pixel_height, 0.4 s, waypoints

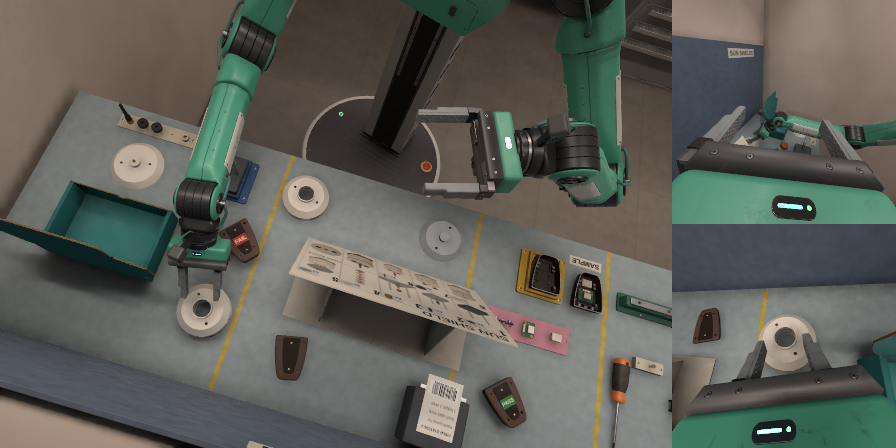R -181 939 158, -5 71 -70, -100 1 8, 54. L 191 553 301, -100 7 0, 0 7 100, 110. Base. Camera 1030, 10 94 32, 99 -11 0

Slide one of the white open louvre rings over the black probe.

R200306059500500499500 L427151477 B500500500
